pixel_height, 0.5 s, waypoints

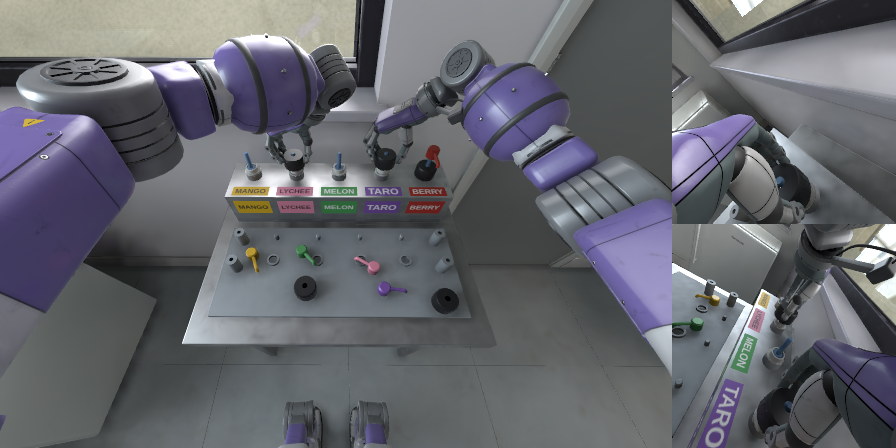R 120 374 460, 0 100 0, -97 0 26, 42, tips 14 17 124, 21 73 125, 4 75 125, -12 68 122. L -102 374 465, 1 100 1, 94 0 -34, 43, tips 15 -17 124, 21 -74 125, 4 -75 125, -12 -69 121. Base. Head 0 55. Camera 546, 0 82 57, 100 0 0

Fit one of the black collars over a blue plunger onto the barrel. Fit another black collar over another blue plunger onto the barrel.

R383159162500500500485t500517497i499491498m500492498r500500500 L293158161500500500485t501482497i500511498m500507498 B500500500 E500500
